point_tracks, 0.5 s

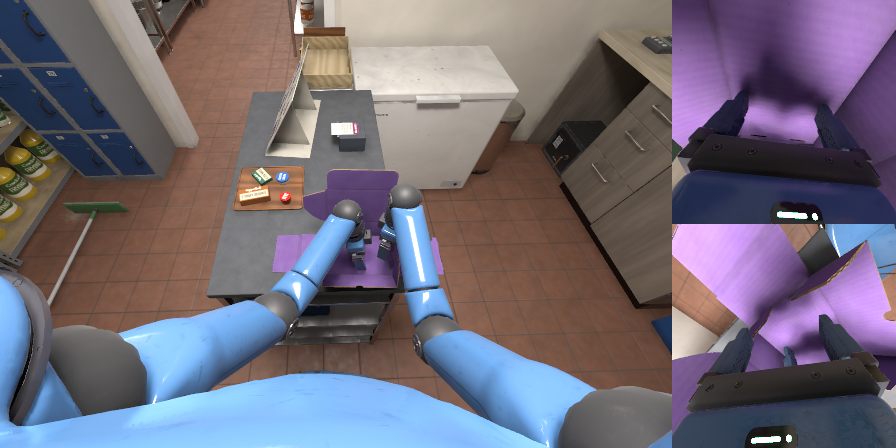R 164 58 862, 0 54 84, -51 73 -46, 93. L 83 95 922, 24 55 80, 4 -83 55, 94. Base. Camera 837, 0 -55 -83
0: (395.7, 220.8, 0.760)
1: (396.1, 228.5, 0.887)
2: (380.6, 256.3, 0.836)
10: (353.6, 232.9, 0.825)
11: (360.2, 237.0, 0.953)
12: (360.4, 267.8, 0.890)
base: (0.000, 0.000, 0.000)

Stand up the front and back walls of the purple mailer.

0: (395.4, 221.9, 0.775)
1: (395.5, 230.4, 0.902)
2: (380.3, 257.7, 0.847)
10: (347.7, 232.2, 0.763)
11: (347.8, 237.0, 0.894)
12: (348.0, 270.1, 0.830)
